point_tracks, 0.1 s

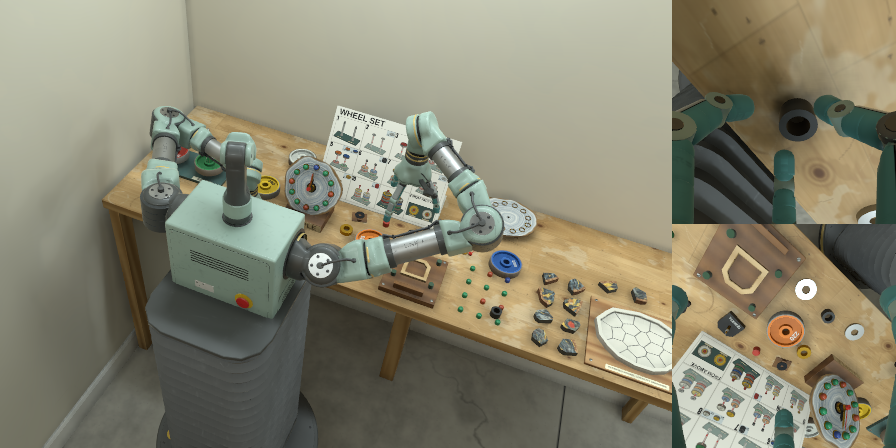R 186 -57 1650, -9 71 70, -98 -20 7, 142, tips 0 -82 147, 71 41 147, -71 41 147. L -272 17 1912, -10 71 70, 35 -63 69, 51, tips 0 34 146, 29 -17 147, -29 -17 147. Base. Camera 1409, 10 -71 -70
0: (413.2, 166.8, 1.566)
1: (435.2, 207.7, 1.644)
2: (375.1, 195.5, 1.656)
3: (0.000, -0.082, 0.147)
4: (0.071, 0.041, 0.147)
5: (-0.071, 0.041, 0.147)
10: (246.7, 200.1, 1.828)
11: (251.8, 221.3, 1.937)
12: (241.4, 236.1, 1.888)
13: (0.000, 0.034, 0.146)
14: (0.029, -0.017, 0.147)
15: (-0.029, -0.017, 0.147)
base: (0.000, 0.000, 0.000)

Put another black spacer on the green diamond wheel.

0: (413.1, 166.7, 1.566)
1: (435.1, 207.6, 1.644)
2: (375.0, 195.5, 1.656)
10: (246.4, 202.8, 1.837)
11: (251.6, 223.8, 1.946)
12: (241.1, 238.7, 1.896)
14: (0.030, -0.017, 0.146)
base: (0.000, 0.000, 0.001)
